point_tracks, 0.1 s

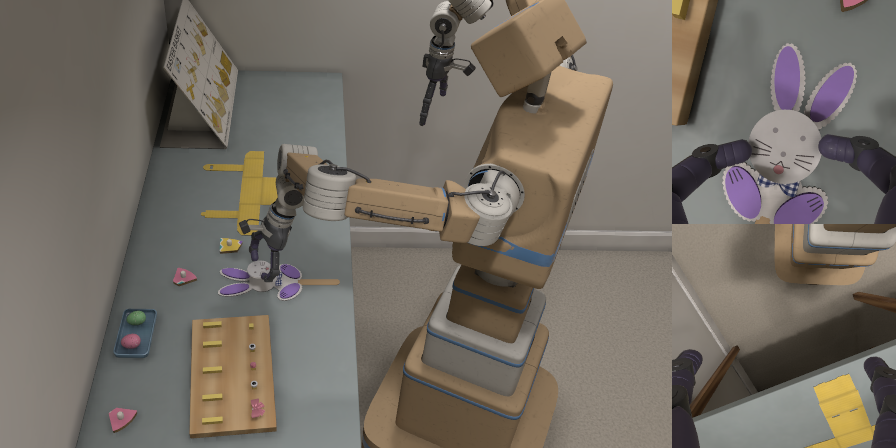R 245 -299 1904, -4 73 68, -43 60 -67, 126, tips 0 -74 146, 0 74 147. L -179 106 1752, -36 77 53, -39 -64 66, 48, tips 0 34 133, 0 -31 131. Base. Camera 1327, 4 -73 -68
0: (438.6, 62.5, 1.823)
1: (442.1, 90.4, 1.953)
2: (422.0, 119.0, 1.855)
3: (0.000, -0.074, 0.146)
4: (0.000, 0.074, 0.147)
10: (274.0, 228.9, 1.689)
11: (253.1, 258.8, 1.775)
12: (262.6, 278.7, 1.730)
13: (0.000, 0.034, 0.133)
14: (0.000, -0.031, 0.131)
base: (0.000, 0.000, 0.000)

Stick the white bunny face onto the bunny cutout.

10: (275.7, 233.6, 1.711)
11: (256.1, 264.9, 1.792)
12: (263.3, 280.2, 1.757)
13: (0.000, 0.029, 0.132)
14: (0.000, -0.025, 0.129)
